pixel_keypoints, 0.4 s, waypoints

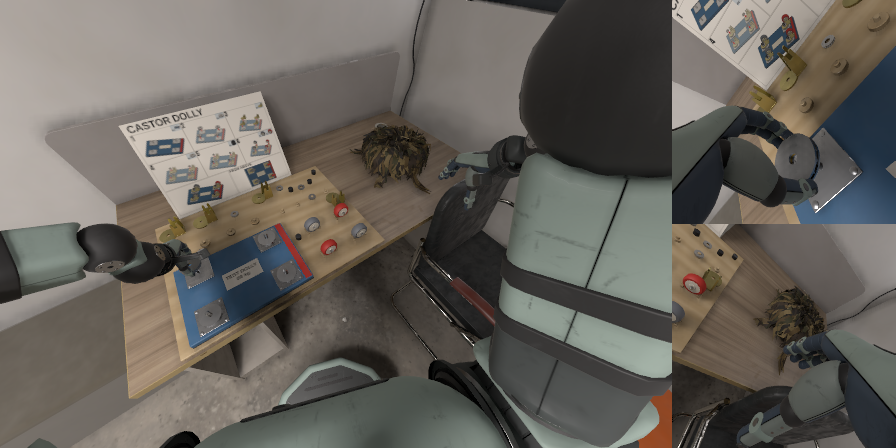R 263 -75 493, 0 61 79, -22 -77 60, 81, tips 13 -10 103, 18 89 104, 3 90 105, -11 90 102. L -377 103 573, 0 61 79, 55 66 -51, 45, tips 13 -10 104, 20 -67 105, 6 -67 105, -9 -36 47. Base. Camera 594, 0 -61 -79

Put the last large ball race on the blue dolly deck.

R645374501 L331528538360576540355554525t501477496i499511499m500511497r500501501 B500500500
